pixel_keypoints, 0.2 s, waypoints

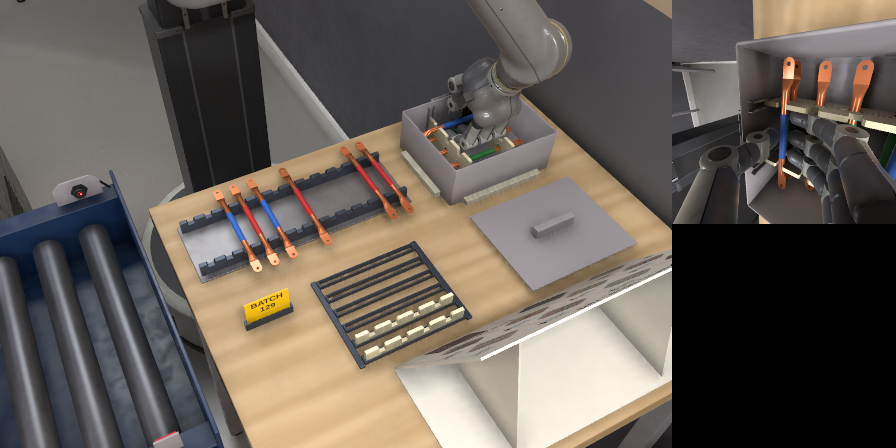R 233 -194 1258, -22 22 95, 39 91 -12, 12, tips 0 -19 176, 30 16 178, 0 17 178, -30 17 178. Base. Camera 1714, -1 -66 -75

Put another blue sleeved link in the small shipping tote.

R651305500619330500628357500t500500500i500501500m500501500r500500500 B500500500
